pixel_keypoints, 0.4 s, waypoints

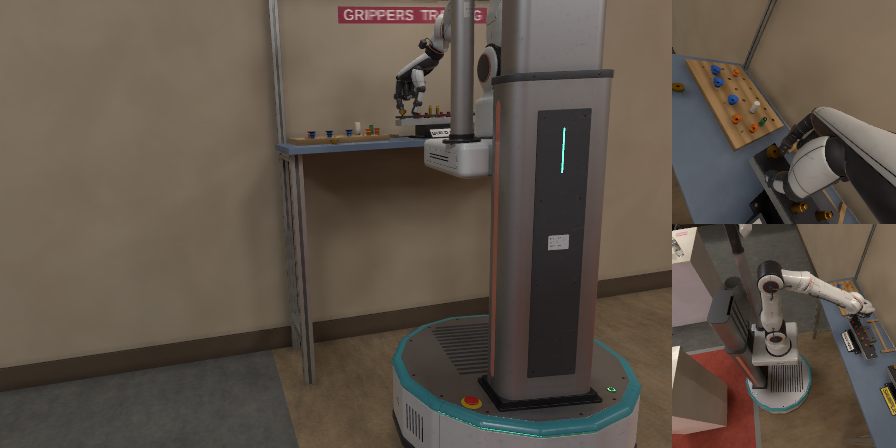R 264 -409 1731, 1 97 24, -67 -17 72, 14, tips 30 40 177, 28 95 179, 8 57 91, -14 53 84, -30 53 78. Base. Camera 934, -5 -98 -21

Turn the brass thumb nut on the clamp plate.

R569276513571328515566328511t499502499i502495498m500500500r499499501l501500500 B500500500
